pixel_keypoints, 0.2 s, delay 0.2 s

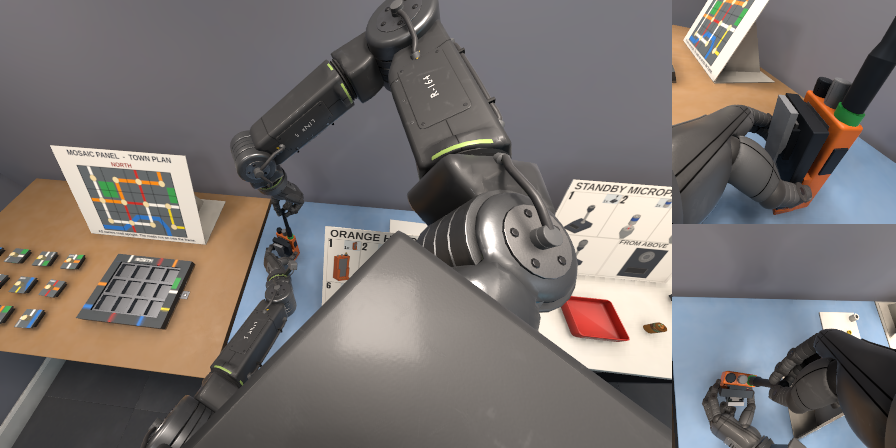R -135 -30 606, -31 68 66, 76 -24 61, 2, tips 13 33 104, 20 45 105, 4 49 105, -8 36 47, -18 35 43. L -160 84 768, 35 -33 88, 91 36 -22, 51, tips 14 -8 104, 21 -72 105, 6 -72 105, -9 -36 47, -18 -35 42. Base. Head -45 57. Camera 738, 0 -54 -84

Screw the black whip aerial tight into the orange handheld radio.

R455446453444479510449483491t501513496i498494498m501492496r500500500l500500500 L426566504457543506442533501t500463490i498520498m500517496r500501500l500500500 B500500500 E501500
